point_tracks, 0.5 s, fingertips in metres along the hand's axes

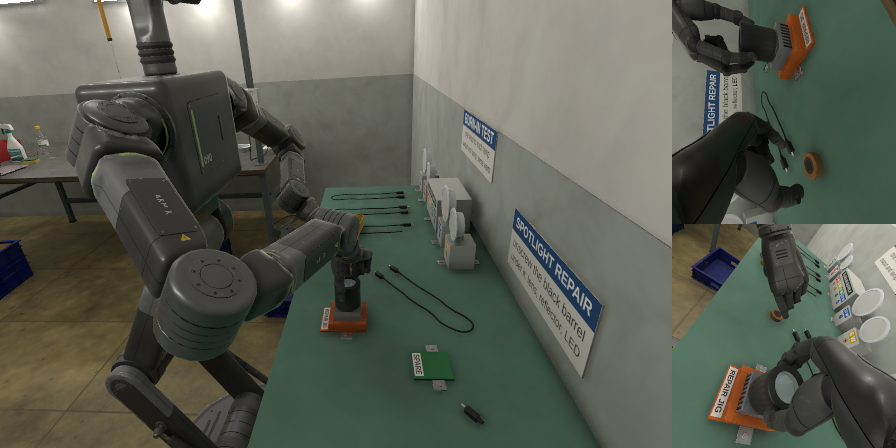R 24 141 861, 5 91 42, 29 -42 86, 53, tips 16 13 124, 24 80 126, 6 81 125, -10 41 56, -22 42 51. L 33 87 1070, 61 58 54, -40 -36 84, 34, tips 15 -13 124, 15 -80 126, 7 -44 75, -10 -40 66, -21 -39 59. Base. Camera 587, -6 -90 -42
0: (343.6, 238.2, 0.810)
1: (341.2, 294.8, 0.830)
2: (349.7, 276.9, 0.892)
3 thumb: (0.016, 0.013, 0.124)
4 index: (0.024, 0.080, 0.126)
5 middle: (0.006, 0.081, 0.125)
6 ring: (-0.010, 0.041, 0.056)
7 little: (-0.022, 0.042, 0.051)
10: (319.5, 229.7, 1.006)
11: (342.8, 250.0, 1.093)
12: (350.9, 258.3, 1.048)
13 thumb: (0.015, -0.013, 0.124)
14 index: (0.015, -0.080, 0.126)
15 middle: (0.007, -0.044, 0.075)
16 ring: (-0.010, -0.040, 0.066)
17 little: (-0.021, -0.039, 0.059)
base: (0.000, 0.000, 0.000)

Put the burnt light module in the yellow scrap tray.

0: (343.3, 238.7, 0.810)
1: (333.6, 288.2, 0.856)
2: (358.4, 283.8, 0.866)
3 thumb: (0.015, 0.026, 0.123)
4 index: (0.023, 0.074, 0.125)
5 middle: (0.006, 0.074, 0.124)
6 ring: (-0.010, 0.043, 0.056)
7 little: (-0.021, 0.041, 0.052)
10: (319.4, 229.5, 1.006)
11: (342.7, 249.9, 1.093)
12: (350.8, 258.1, 1.047)
14 index: (0.015, -0.081, 0.126)
15 middle: (0.007, -0.043, 0.074)
17 little: (-0.021, -0.039, 0.058)
